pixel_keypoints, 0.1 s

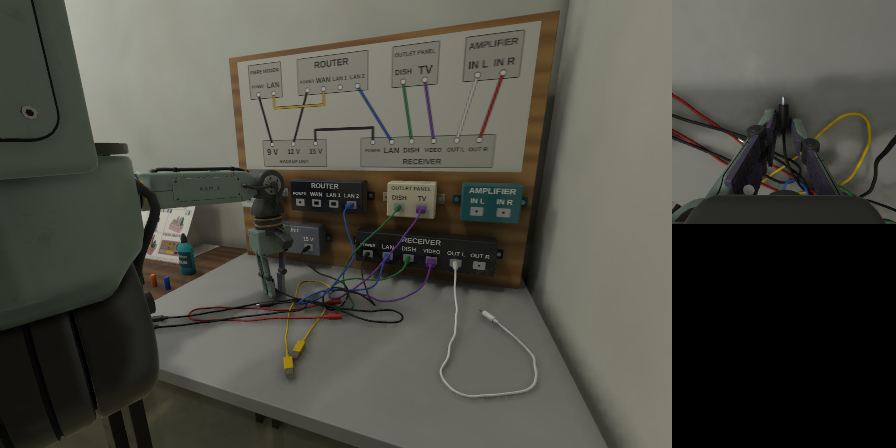R -147 151 730, 6 98 21, 77 -17 62, 20. Base. Camera 1130, -2 -97 -25

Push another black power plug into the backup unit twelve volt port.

R434521501431596501446589501 B500500500
